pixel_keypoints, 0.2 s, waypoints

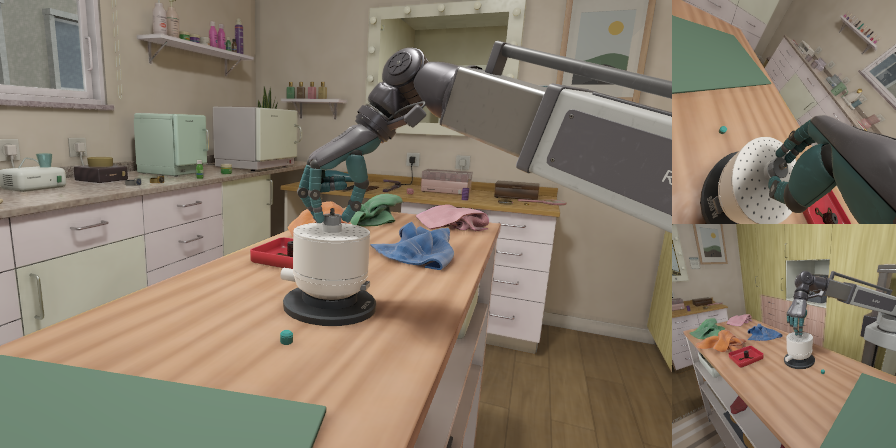R -5 -16 693, -4 97 23, -99 -1 -13, 27, tips 15 27 121, 24 68 123, 6 70 122, -9 31 77, -18 32 69. Base. Camera 284, 3 -98 -22

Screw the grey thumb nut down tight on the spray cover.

R499363501512483502479483498t500498501i500502500m500500500r500500501l500500502 B501500500
